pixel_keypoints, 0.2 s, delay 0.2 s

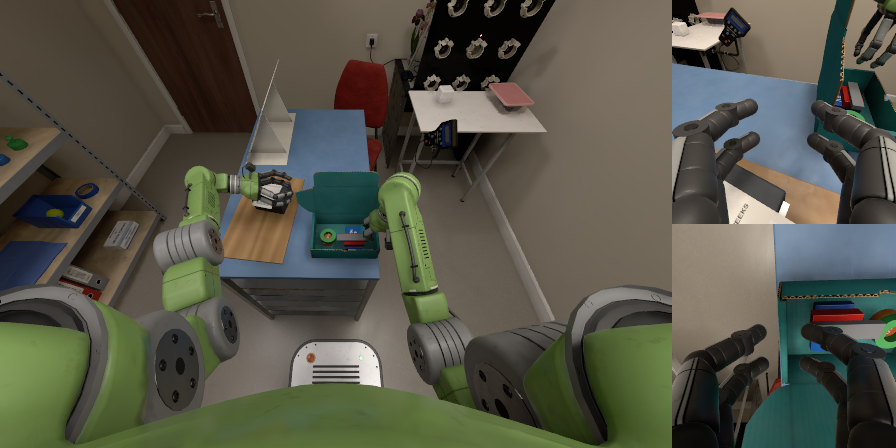R 139 31 720, 0 38 92, -100 0 1, 32, tips 18 -24 147, 18 24 146, -18 23 146, -18 -24 147. L -168 -120 772, 92 3 39, 20 82 -53, 50, tips 19 33 147, 18 -33 147, -18 -33 146, -18 33 147. Base. Head 0 57. Camera 1571, 0 -54 -84

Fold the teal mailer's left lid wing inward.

R550493513551515511532515511t500501500i500500500m500500500r500500500 L414442501452460497450435504t500500500i500500500m500500500r500500500 B500500500
